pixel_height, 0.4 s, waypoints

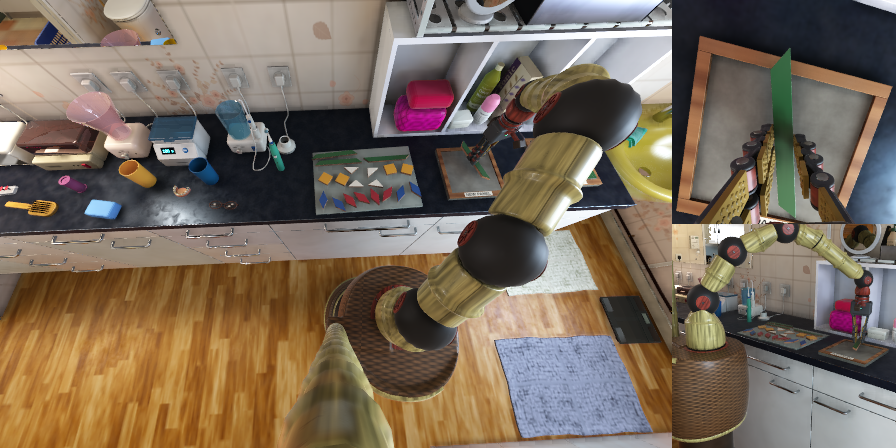R 563 746 573, 0 100 0, 94 0 35, 20. Camera 812, 0 93 36, 100 0 0

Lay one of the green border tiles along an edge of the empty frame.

R495161060500530500496
